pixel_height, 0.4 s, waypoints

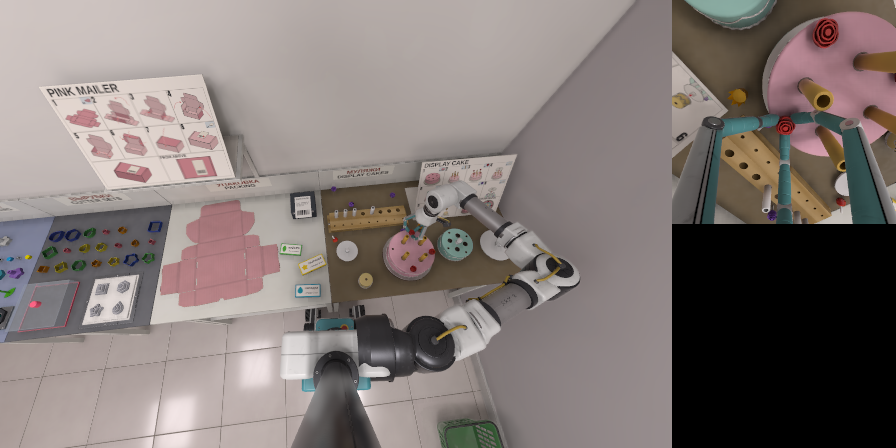R 337 1018 430, -7 100 -1, -85 -6 -51, 18, tips 0 -14 197, 14 9 198, -14 9 198. Base. Camera 1112, 0 91 42, 100 0 0

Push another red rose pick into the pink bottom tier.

R411232086500500499522t500532486i459476478m541476477 B500500500
